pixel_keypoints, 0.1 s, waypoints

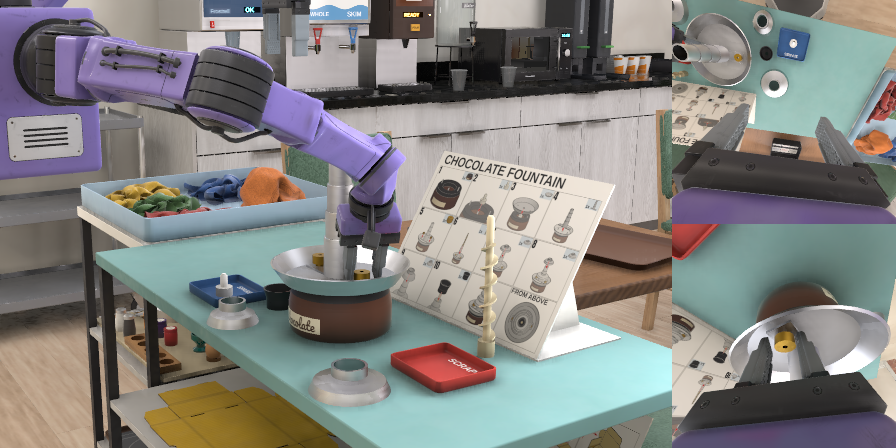R 44 77 1517, -7 80 60, -98 5 -18, 36. L -93 -324 1719, 0 97 23, -53 -19 83, 94. Base. Camera 537, 0 -97 -23

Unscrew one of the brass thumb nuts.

R519480500542569493508566507 L449142500435236500465239500 B500500500
